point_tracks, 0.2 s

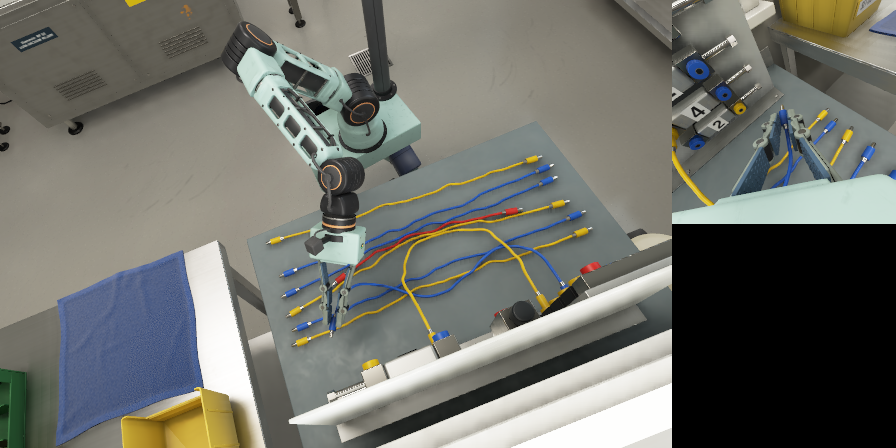R -4 181 833, -5 96 26, -96 -12 26, 13. Camera 934, -19 -43 -88
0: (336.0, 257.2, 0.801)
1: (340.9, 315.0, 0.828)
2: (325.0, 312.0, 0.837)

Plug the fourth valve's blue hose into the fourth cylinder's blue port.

0: (334.2, 254.6, 0.797)
1: (343.7, 312.1, 0.823)
2: (333.6, 312.0, 0.827)
